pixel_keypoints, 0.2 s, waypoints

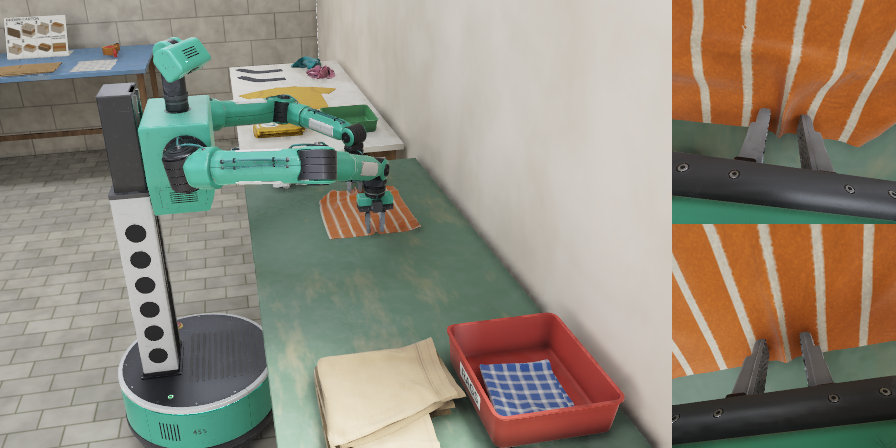R 127 15 2098, 3 90 44, 99 -9 12, 33. L 70 -132 2395, 3 89 45, -99 9 -11, 29. Base. Camera 968, -3 -89 -45

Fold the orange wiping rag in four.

R538456500532507501545506500 L517402501512448502522446501 B500500500
